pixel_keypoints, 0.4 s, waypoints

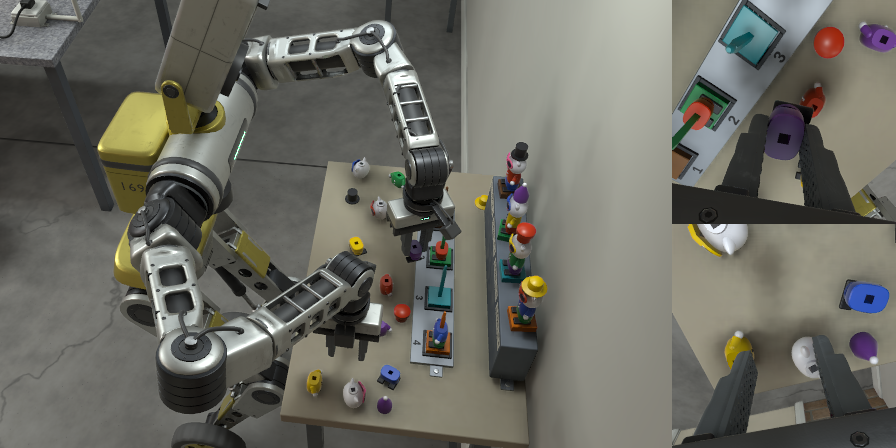R 19 223 1156, 0 69 73, 99 12 -11, 42. L 149 42 1241, -1 65 76, -96 21 -19, 24. Base. Camera 1110, 0 -65 -76

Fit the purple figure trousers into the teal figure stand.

R475662504461710507494719507 L619479474599541481620545471 B500500500
